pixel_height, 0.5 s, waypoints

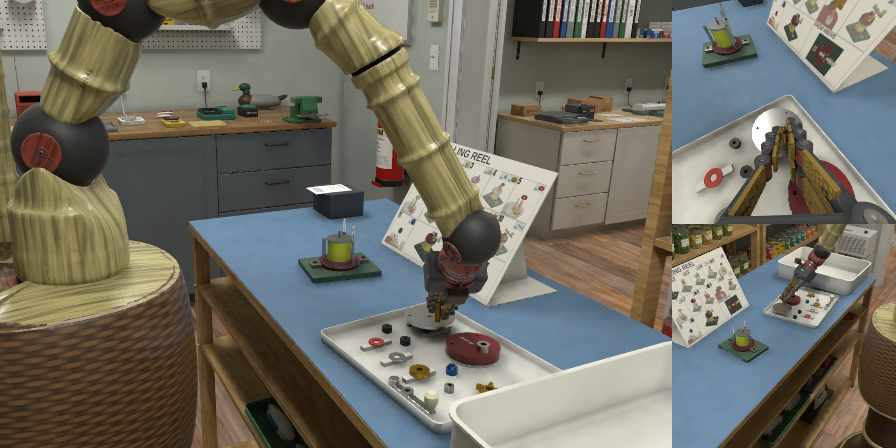R 194 489 1075, -1 70 71, 100 0 2, 9. Camera 553, 1 30 95, 100 -2 0

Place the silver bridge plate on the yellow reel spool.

R423255146479547504492
